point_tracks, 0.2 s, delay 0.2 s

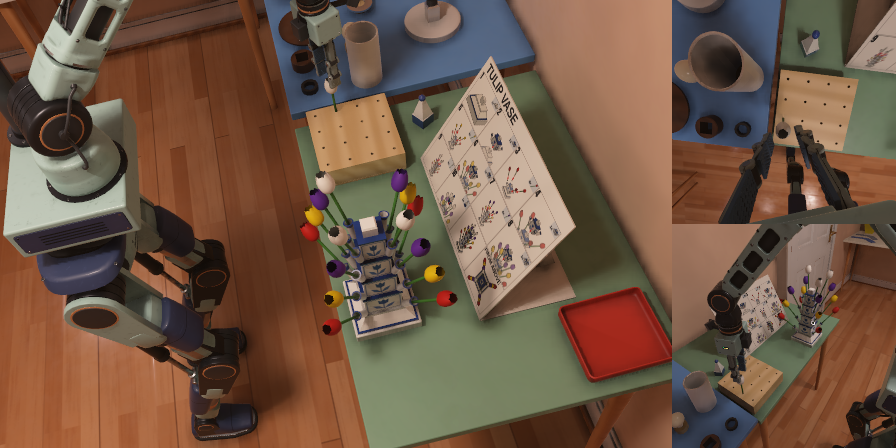R -18 -329 1546, 14 54 83, 56 65 -52, 38. Base. Camera 1212, -13 -56 -82
0: (317.7, 28.8, 1.447)
1: (319.2, 64.1, 1.561)
2: (333.9, 78.7, 1.531)
base: (0.000, 0.000, 0.000)

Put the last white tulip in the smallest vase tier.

0: (320.1, 40.7, 1.474)
1: (321.4, 74.5, 1.588)
2: (336.0, 89.0, 1.558)
